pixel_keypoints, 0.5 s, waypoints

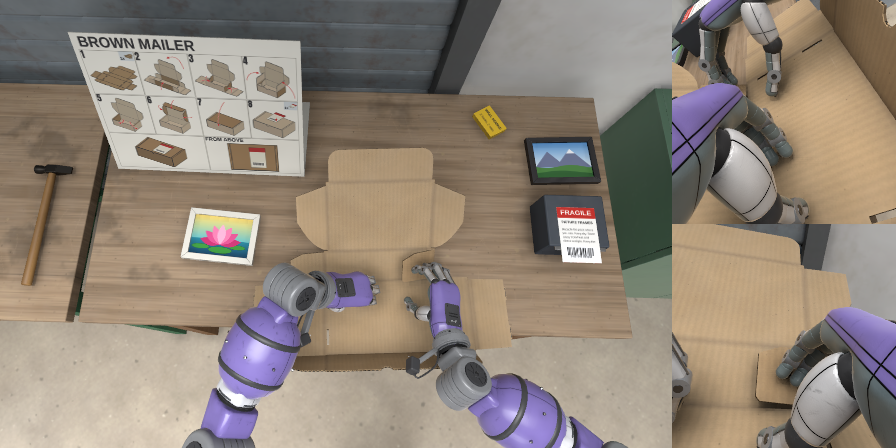R 158 126 907, -36 -18 91, 30 -95 -7, 49, tips 15 14 125, 21 77 125, 4 79 125, -13 80 121. L 29 159 910, -2 30 95, -98 17 -7, 40, tips 15 -19 124, 21 -74 125, 4 -75 125, -13 -75 121. Base. Camera 1784, 0 -30 -95

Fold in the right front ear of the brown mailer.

R664617485607640457611583480t499501500i500502500m500500500r500500500 L518604520496622516528613519t500500500i500485501m500500501r500500500 B500500500
